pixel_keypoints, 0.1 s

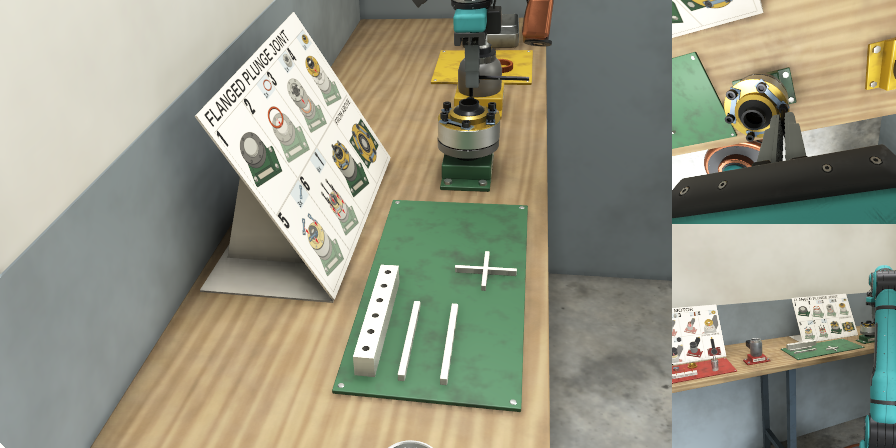R 223 -237 1283, 10 86 51, 22 -51 83, 5. Camera 1427, -8 -85 -51

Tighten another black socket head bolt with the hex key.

R634176502634289504635283500
